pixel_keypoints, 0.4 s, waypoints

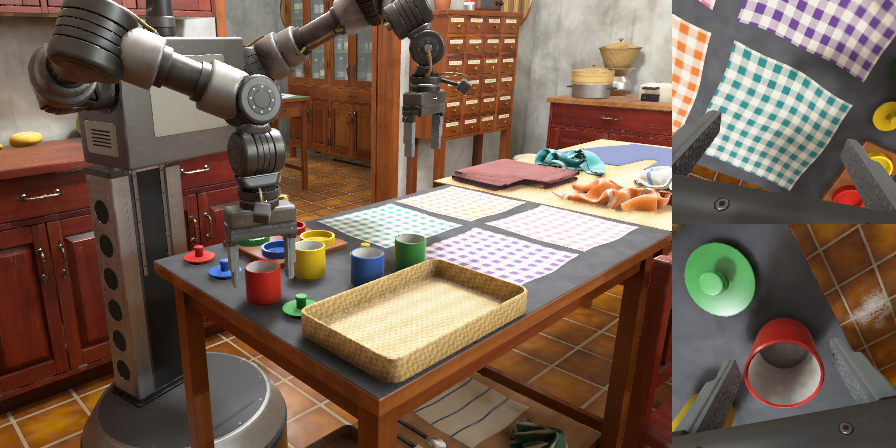R -123 85 967, 1 95 30, -92 13 -37, 82. L 191 -169 1262, 1 95 30, -59 25 -76, 110. Base. Camera 418, -1 -95 -30

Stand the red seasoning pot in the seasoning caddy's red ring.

R423472500446569494407578507 L587301500 B500500500
